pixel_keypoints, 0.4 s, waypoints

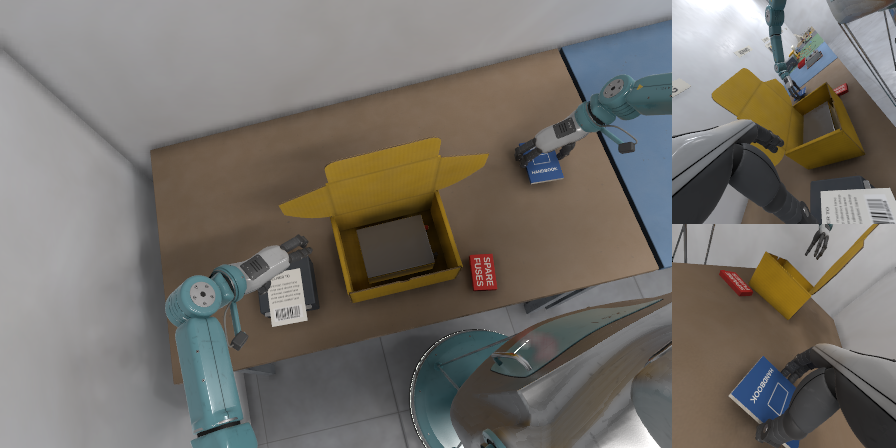R 476 -151 1130, 10 32 94, -99 16 5, 70, tips 15 5 125, 21 90 126, 4 90 125. L -99 87 936, 18 15 97, -72 70 3, 96, tips 15 12 123, 21 -106 124, 4 -106 125. Base. Camera 1096, -10 -32 -94

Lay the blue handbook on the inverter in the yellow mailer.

R710401388709433401674445399t500509500i500494500m500496500 L427560500 B500500500
